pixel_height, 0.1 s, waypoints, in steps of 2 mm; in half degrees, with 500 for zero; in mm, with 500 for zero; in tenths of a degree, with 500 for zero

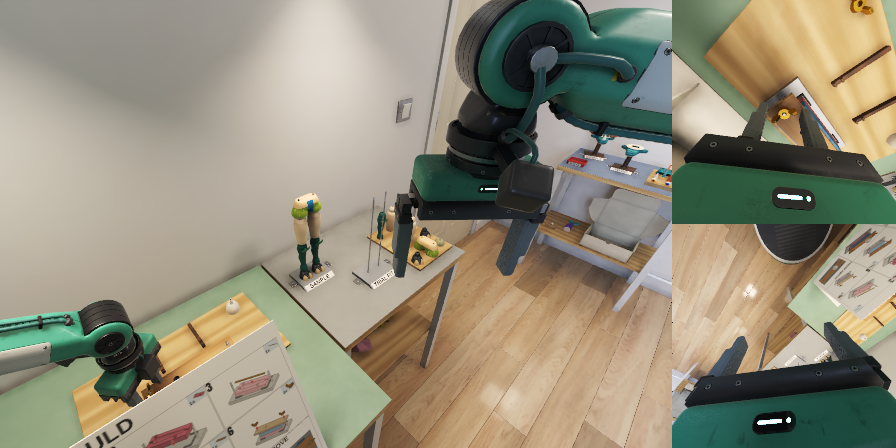R 132 234 261, 0 100 0, -100 0 -2, 110. L -384 645 327, 1 100 0, 7 0 100, 46. Base. Camera 1480, 0 57 82, 100 0 0

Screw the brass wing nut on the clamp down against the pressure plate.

R452262623500500500500 L147390418499387500500 B500500500
